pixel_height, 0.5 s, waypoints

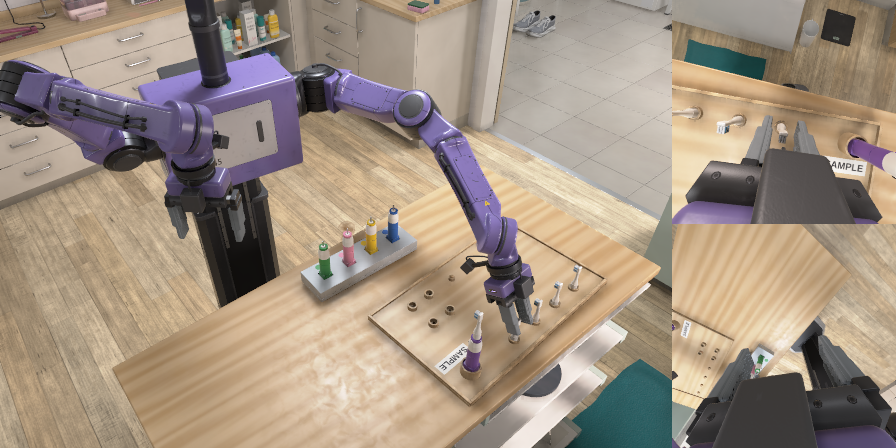R -254 638 735, 0 100 0, -99 0 13, 94. L 338 935 743, 28 90 -34, -77 0 -64, 33. Base. Camera 1004, -3 65 76, 100 5 0

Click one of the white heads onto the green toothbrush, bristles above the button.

R210229366500499500500 L515331038500501499500 B500500500
